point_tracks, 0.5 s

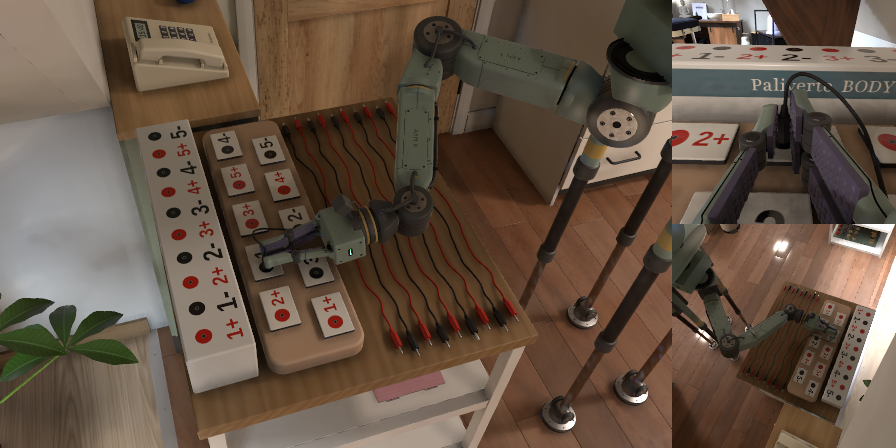R -104 51 1088, -94 29 -15, -32 -73 61, 9. Base. Camera 920, 4 -66 -75
0: (340.8, 232.2, 1.106)
1: (274.1, 260.8, 1.079)
2: (269.3, 247.2, 1.097)
base: (0.000, 0.000, 0.000)

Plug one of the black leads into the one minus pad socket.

0: (340.3, 232.0, 1.105)
1: (274.7, 264.1, 1.073)
2: (267.5, 243.6, 1.100)
